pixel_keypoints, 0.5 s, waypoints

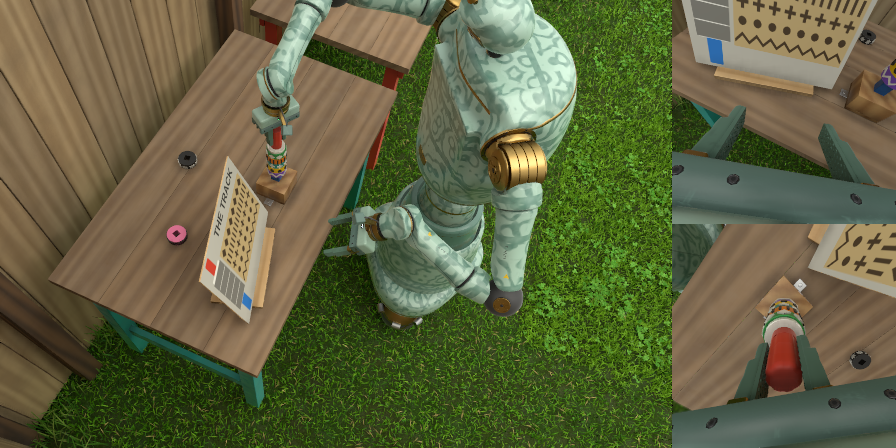R -157 -227 1476, -8 48 88, -82 46 -33, 29. L -11 33 1448, -83 18 53, 12 -87 49, 80. Base. Camera 2171, 9 -47 -88

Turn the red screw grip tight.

R439325500446366498434373502 L535505500 B500500500
